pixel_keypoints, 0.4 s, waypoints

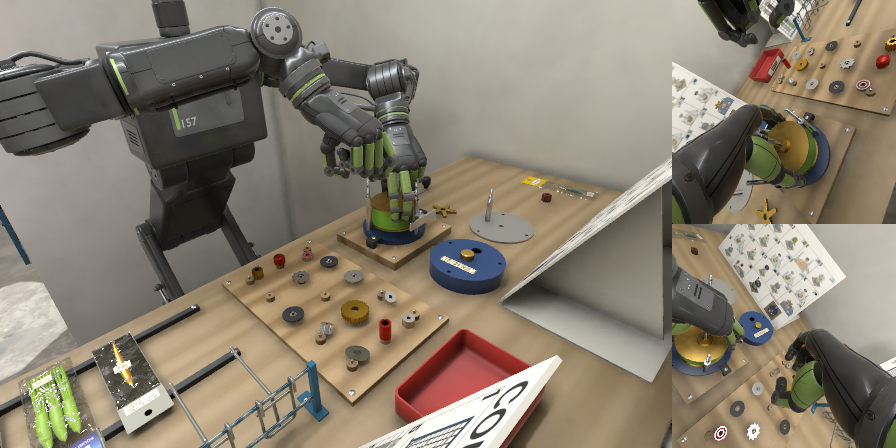R 34 -62 579, 7 87 50, 91 14 -38, 17, tips 16 25 106, 17 69 108, 6 44 74, -10 40 66, -22 39 60. L 106 -43 732, 6 86 51, -12 -50 86, 90, tips 16 4 125, 24 -101 125, 5 -101 125, -10 -43 56, -22 -42 51. Base. Camera 408, -7 -87 -49

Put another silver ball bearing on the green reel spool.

R518314500511435499532439502t500500500i500500500m500500500r500500499l500500499 L556370497548443501564483493t500504500i500499500m501499500r500503508l501502507 B500500500
